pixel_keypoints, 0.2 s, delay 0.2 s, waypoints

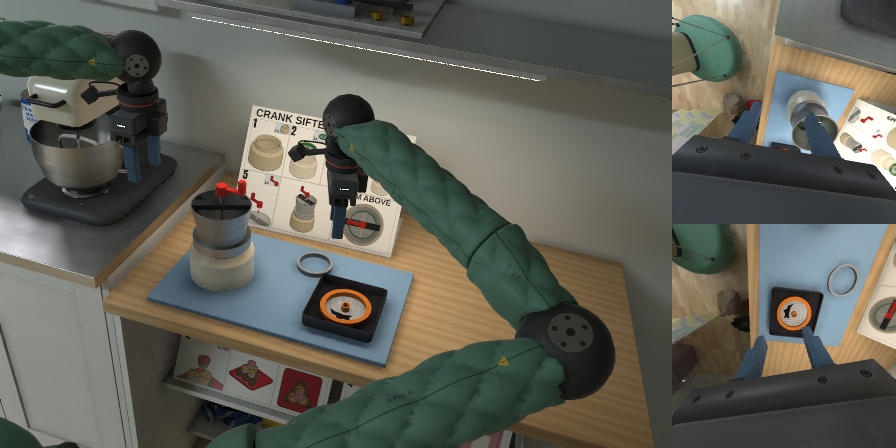R 1 -2 1131, -9 83 55, -5 -55 83, 50. L -357 -106 1124, -9 83 55, 28 -51 81, 60. Camera 872, 9 -83 -55

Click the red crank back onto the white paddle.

done
